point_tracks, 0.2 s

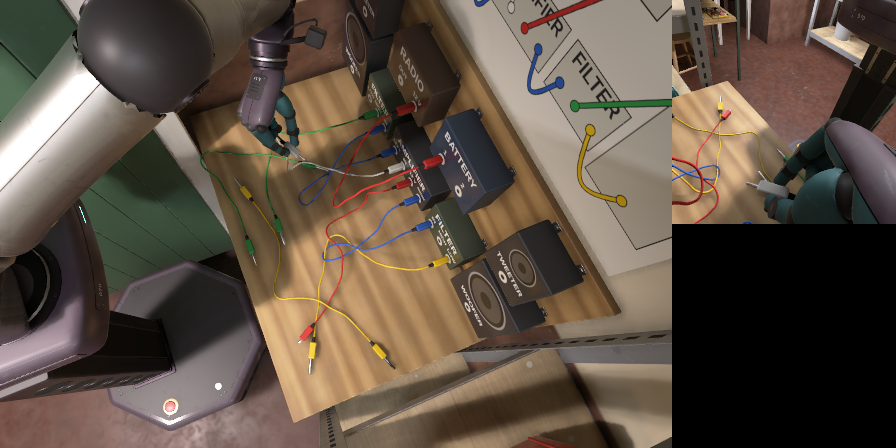R -84 -139 750, 33 52 78, -58 77 -26, 2, tips 16 34 124, 16 57 125, 7 45 63, -10 43 56, -22 42 51. Base. Camera 892, 4 -30 -95
0: (254.5, 92.8, 0.655)
1: (291.1, 140.1, 0.752)
2: (283.5, 149.1, 0.747)
3: (0.016, 0.034, 0.124)
4: (0.016, 0.057, 0.125)
5: (0.007, 0.045, 0.063)
6: (-0.010, 0.043, 0.056)
7: (-0.022, 0.042, 0.051)
base: (0.000, 0.000, 0.000)

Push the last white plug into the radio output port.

0: (265.8, 83.6, 0.648)
1: (306.4, 127.3, 0.744)
2: (301.9, 136.6, 0.739)
3: (0.017, 0.044, 0.121)
4: (0.017, 0.048, 0.123)
5: (0.006, 0.045, 0.063)
7: (-0.021, 0.041, 0.051)
base: (0.000, 0.000, 0.001)
